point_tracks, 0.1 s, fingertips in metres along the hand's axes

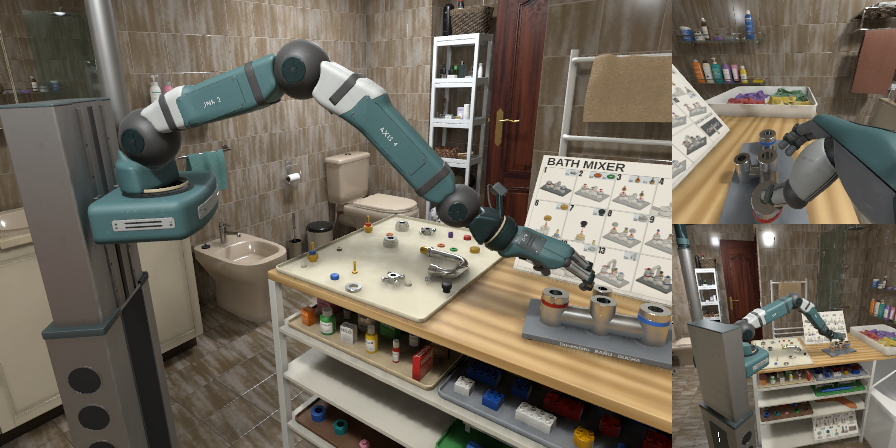R 411 92 812, 61 57 56, 58 17 -80, 57, tips 15 11 124, 24 83 125, 7 83 125. Base. Camera 1359, -4 -95 -31
0: (539.7, 237.9, 0.745)
1: (543.1, 269.1, 0.842)
2: (584.9, 280.1, 0.781)
3 thumb: (0.015, 0.011, 0.124)
4 index: (0.024, 0.083, 0.125)
5 middle: (0.007, 0.083, 0.125)
base: (0.000, 0.000, 0.000)

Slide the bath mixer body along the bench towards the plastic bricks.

0: (544.8, 231.3, 0.750)
1: (540.6, 270.1, 0.845)
2: (584.9, 278.3, 0.788)
4 index: (0.023, 0.084, 0.125)
